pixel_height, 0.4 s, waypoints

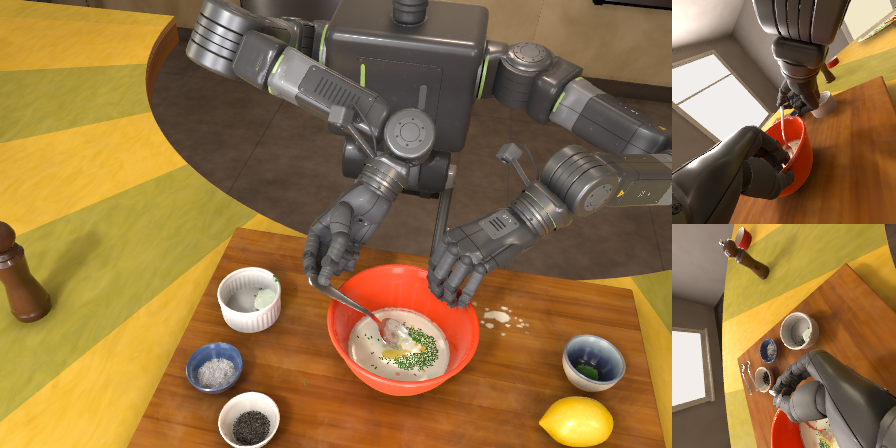R -13 551 492, -20 20 -96, -63 73 28, 0, tips 16 40 124, 24 52 125, 6 52 125, -10 43 56, -22 42 51. L 151 597 517, -34 93 -15, 84 37 39, 0, tips 15 -40 124, 22 -55 125, 4 -51 125, -12 -48 121, -26 -48 108. Camera 720, 1 68 73, 100 -1 0

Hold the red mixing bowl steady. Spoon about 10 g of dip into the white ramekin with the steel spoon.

R321276169500500500500t503537479i497487494m498480487r500500500l500500500 L442286122500500500501t494476489i498514493m500502499r500503499l501503499
